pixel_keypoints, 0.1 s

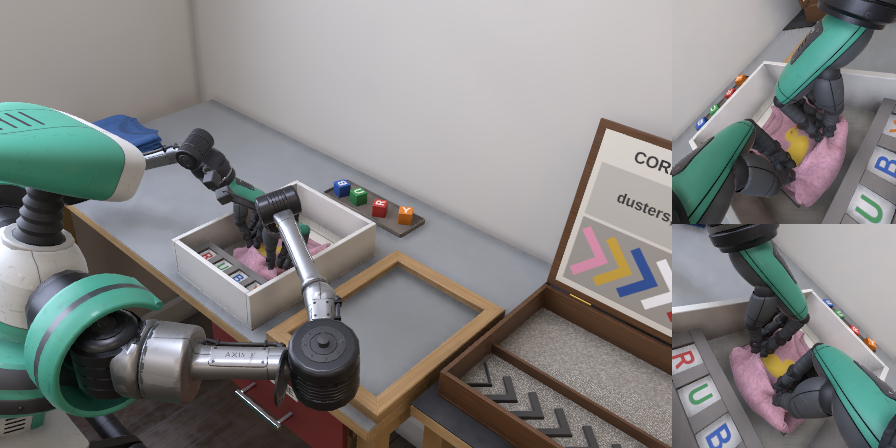R -122 71 1376, -20 81 55, 25 -50 83, 0, tips 15 40 125, 21 52 126, 2 48 126, -12 47 122, -28 49 109. L -164 34 1425, -2 91 41, -96 9 -25, 0, tips 15 -40 125, 22 -51 126, 6 -50 125, -13 -47 121, -28 -49 109. Base. Camera 873, 2 -83 -56

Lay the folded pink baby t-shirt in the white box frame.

R446475500t501499497i500508500m501515501r498519502l499518501 L416440499t500502498i499492499m499488500r499482501l499483501 B500500500
